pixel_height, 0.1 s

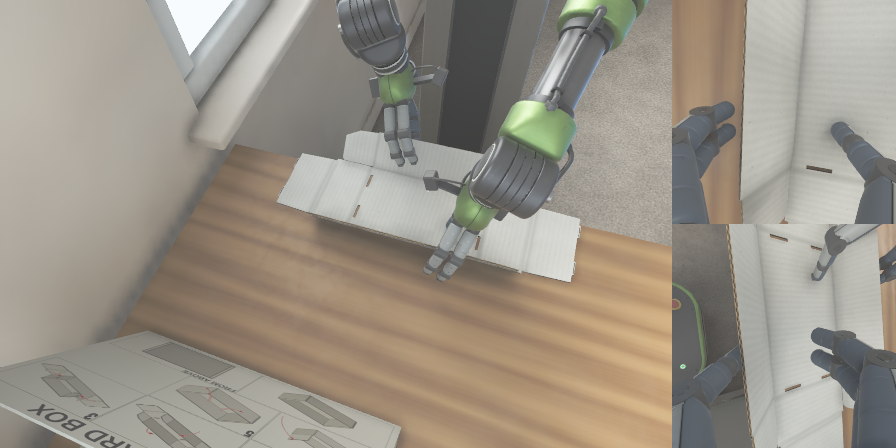R 65 641 549, 17 80 -57, -32 -51 -80, 56, tips 0 -40 146, 12 33 146, -12 33 147. L 106 672 374, -34 93 -10, 36 23 90, 91, tips 0 54 146, 12 -54 147, -12 -54 147. Base. Camera 704, -9 84 53, 99 10 0

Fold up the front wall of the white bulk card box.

R405159072515500494493t500500500i500503500m500503500 L445247023496500501505t500505500i500500500m500500500 B500500500
